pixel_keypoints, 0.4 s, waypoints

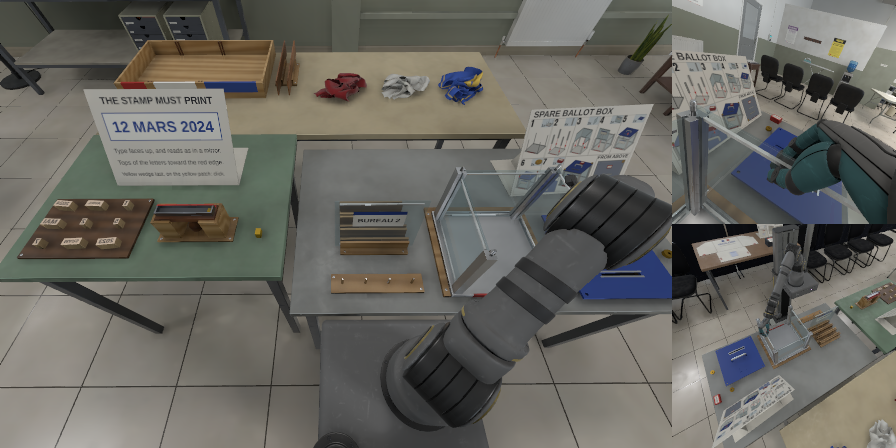R 629 -40 734, 5 7 100, 99 -14 -4, 0, tips 14 34 104, 17 45 106, 4 44 105. Base. Head 0 56. Camera 819, 0 -56 -83

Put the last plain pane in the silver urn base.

R774474525729483521737481521t502518492i500489496m500494497 B500500500
